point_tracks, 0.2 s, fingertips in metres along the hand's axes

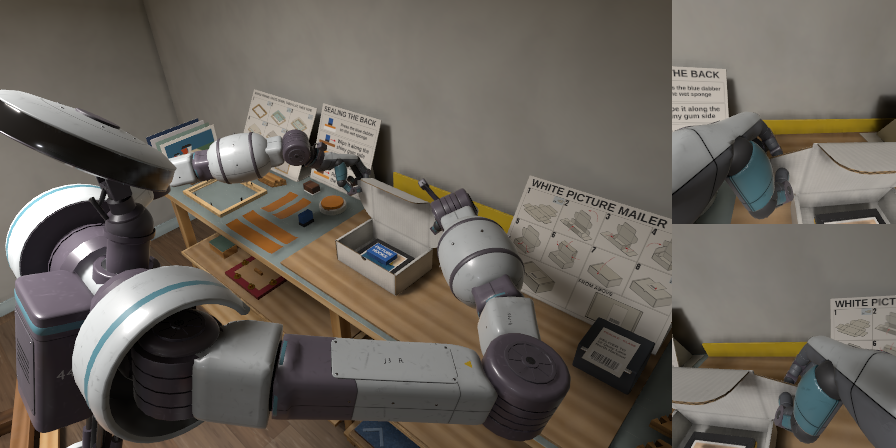R 290 8 1289, -25 43 87, 83 -37 42, 0, tips 24 45 134, 28 66 136, 9 54 93. L 83 -102 1484, 53 83 15, -61 50 -62, 0, tips 24 -46 133, 27 -72 136, 8 -54 92. Base. Camera 938, -9 -82 -57
0: (463.2, 205.5, 1.185)
1: (439.1, 227.3, 1.285)
2: (444.5, 224.6, 1.293)
3 thumb: (0.024, 0.045, 0.134)
4 index: (0.028, 0.066, 0.136)
5 middle: (0.009, 0.054, 0.093)
10: (341.2, 157.4, 1.466)
11: (359.6, 191.7, 1.478)
12: (363.2, 188.8, 1.490)
13 thumb: (0.024, -0.046, 0.133)
14 index: (0.027, -0.072, 0.136)
15 middle: (0.008, -0.054, 0.092)
base: (0.000, 0.000, 0.000)

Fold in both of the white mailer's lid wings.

0: (456.1, 208.7, 1.176)
1: (435.2, 228.2, 1.282)
2: (441.5, 226.1, 1.288)
3 thumb: (0.025, 0.047, 0.132)
4 index: (0.028, 0.064, 0.135)
5 middle: (0.008, 0.054, 0.093)
10: (337.4, 160.6, 1.451)
11: (358.4, 193.5, 1.470)
12: (361.2, 190.3, 1.484)
13 thumb: (0.024, -0.050, 0.133)
14 index: (0.027, -0.073, 0.136)
